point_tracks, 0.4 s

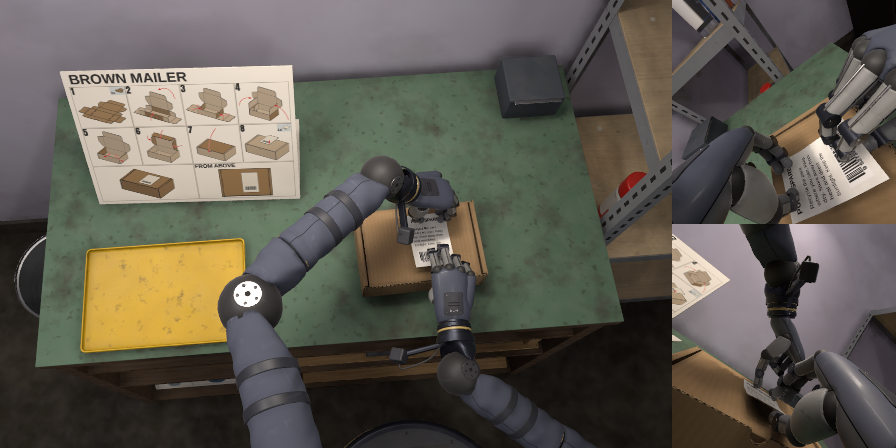R 188 69 1227, -3 -49 87, -1 -87 -49, 15, tips 15 32 124, 24 61 125, 6 62 125, -10 40 66, -21 39 59. L 182 -14 1269, 0 36 93, -98 19 -7, 24, tips 15 -30 123, 23 -70 125, 7 -69 124, -10 -40 63, -21 -39 56. Base. Camera 1266, 0 -36 -93
0: (445.8, 296.9, 1.122)
1: (434.1, 267.1, 1.235)
2: (435.3, 251.5, 1.218)
3: (0.015, 0.032, 0.124)
4: (0.024, 0.061, 0.125)
5: (0.006, 0.062, 0.125)
6: (-0.010, 0.040, 0.066)
7: (-0.021, 0.039, 0.059)
10: (437.1, 191.0, 1.157)
11: (417.1, 218.1, 1.267)
12: (439.1, 213.8, 1.271)
13: (0.015, -0.030, 0.123)
14: (0.023, -0.070, 0.125)
15: (0.007, -0.069, 0.124)
16: (-0.010, -0.040, 0.063)
17: (-0.021, -0.039, 0.056)
base: (0.000, 0.000, 0.000)

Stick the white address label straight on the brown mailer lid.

0: (465.6, 303.1, 1.111)
1: (444.4, 281.4, 1.231)
2: (441.7, 254.0, 1.203)
3: (0.015, 0.019, 0.124)
4: (0.024, 0.075, 0.125)
5: (0.006, 0.075, 0.125)
7: (-0.021, 0.039, 0.058)
10: (435.5, 192.0, 1.163)
11: (412.1, 219.9, 1.272)
12: (440.2, 214.4, 1.277)
13: (0.014, -0.020, 0.124)
14: (0.024, -0.073, 0.125)
15: (0.007, -0.072, 0.125)
16: (-0.010, -0.040, 0.064)
17: (-0.021, -0.040, 0.060)
